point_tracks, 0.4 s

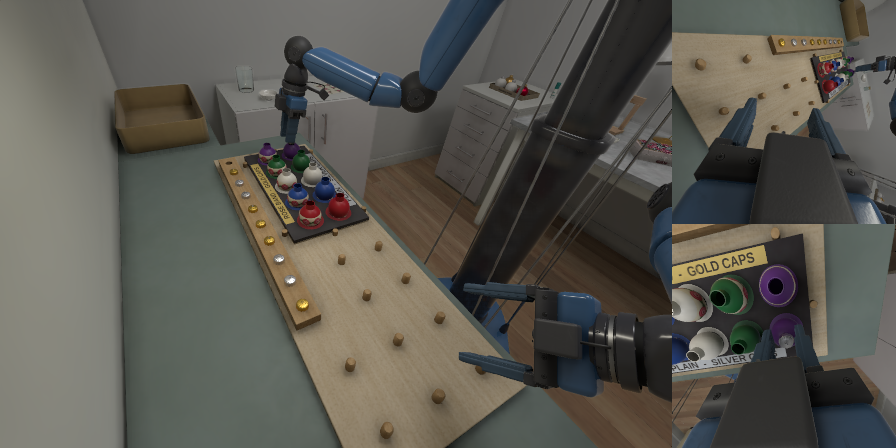R -144 -266 913, -22 78 59, -47 -61 63, 31. L 179 128 394, -67 6 74, 17 -96 23, 75. Base. Camera 511, 7 -75 -66
0: (292.4, 93.2, 0.843)
1: (290.1, 138.0, 0.897)
2: (283.7, 130.8, 0.929)
10: (594.5, 343.9, 0.305)
11: (476.1, 285.3, 0.404)
12: (471.3, 361.2, 0.383)
base: (0.000, 0.000, 0.000)

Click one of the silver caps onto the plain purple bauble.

0: (295.4, 96.4, 0.854)
1: (293.0, 140.6, 0.908)
2: (286.6, 133.4, 0.940)
10: (593.8, 343.9, 0.305)
11: (475.7, 285.4, 0.405)
12: (470.9, 361.1, 0.383)
